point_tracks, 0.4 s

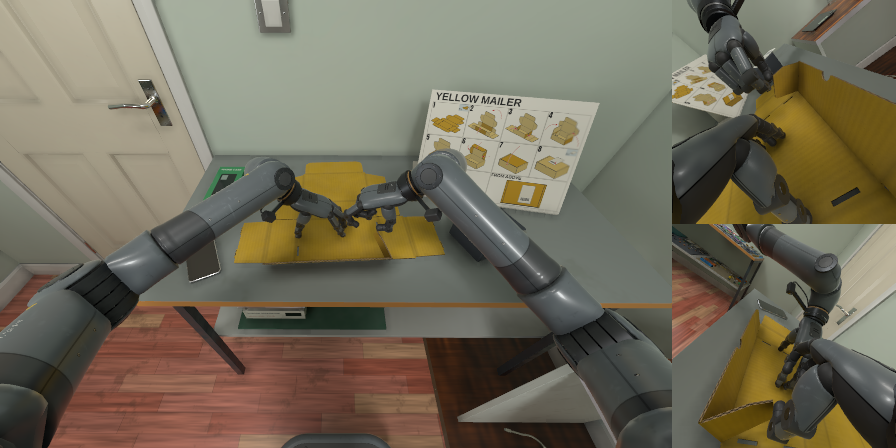R 75 6 647, -13 65 75, -96 -26 6, 24, tips 18 19 108, 26 74 109, 6 44 75, -13 40 67. L -42 21 720, 3 65 76, -99 10 -4, 96, tips 17 11 122, 29 -106 123, 6 -107 125, -18 -107 121. Base. Head 0 47. Camera 555, 0 -68 -73
0: (378.5, 188.6, 0.557)
1: (374.9, 228.0, 0.645)
2: (357.3, 223.3, 0.648)
3: (0.018, 0.019, 0.108)
4: (0.026, 0.074, 0.109)
5: (0.006, 0.044, 0.075)
6: (-0.013, 0.040, 0.067)
10: (315.3, 198.7, 0.629)
11: (297.6, 233.2, 0.717)
12: (340.7, 228.8, 0.722)
13: (0.017, 0.011, 0.122)
14: (0.029, -0.106, 0.123)
15: (0.006, -0.107, 0.125)
16: (-0.018, -0.107, 0.121)
base: (0.000, 0.000, 0.000)
head: (0.000, 0.820)

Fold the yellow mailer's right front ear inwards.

0: (402.8, 167.7, 0.585)
1: (396.8, 208.5, 0.673)
2: (379.5, 204.8, 0.675)
3: (0.017, 0.019, 0.108)
4: (0.027, 0.074, 0.109)
10: (317.4, 206.7, 0.644)
11: (297.9, 239.8, 0.729)
12: (340.4, 237.1, 0.736)
13: (0.022, 0.009, 0.122)
15: (0.006, -0.109, 0.126)
base: (0.000, 0.000, 0.001)
